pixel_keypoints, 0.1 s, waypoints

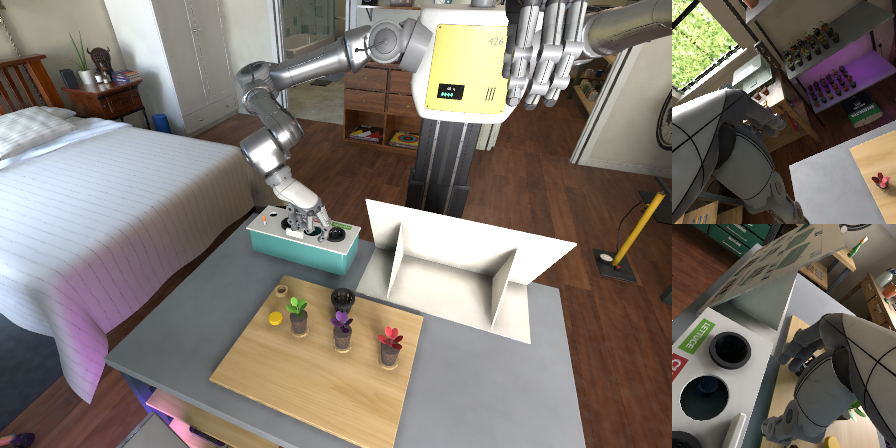R -70 15 875, 0 79 61, 88 29 -38, 65, tips 12 10 134, 25 91 136, 7 91 136, -11 43 71. L 217 -177 420, 0 80 60, 21 -59 78, 104, tips 9 10 133, 25 -112 135, 6 -113 135, -11 -113 131. Base. Camera 681, 0 -80 -60

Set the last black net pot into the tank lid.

R490486416474538424508556419t500499500i500501500m500501500r500500500 L710119501665266501685304501 B500500500
